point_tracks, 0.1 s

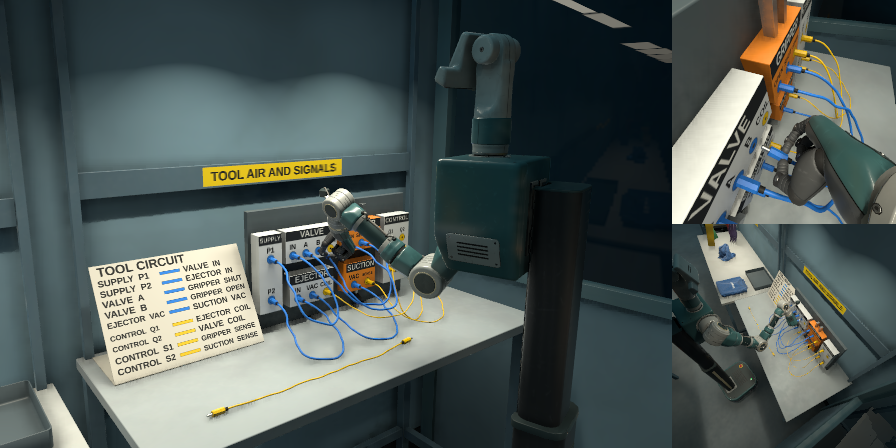R -28 106 1662, -54 75 37, 74 22 64, 2, tips 18 34 106, 19 57 108, 6 45 62, -10 44 55, -22 43 50. Base. Camera 661, 1 -98 -21
0: (347.5, 228.2, 1.618)
1: (323.2, 257.1, 1.655)
2: (328.5, 258.3, 1.669)
3: (0.018, 0.034, 0.106)
4: (0.019, 0.057, 0.108)
5: (0.006, 0.045, 0.062)
6: (-0.010, 0.044, 0.055)
7: (-0.022, 0.043, 0.050)
base: (0.000, 0.000, 0.000)

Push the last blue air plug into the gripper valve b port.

0: (346.3, 229.0, 1.620)
1: (322.2, 257.8, 1.657)
2: (327.1, 259.0, 1.670)
3: (0.018, 0.043, 0.101)
4: (0.021, 0.047, 0.102)
6: (-0.011, 0.043, 0.056)
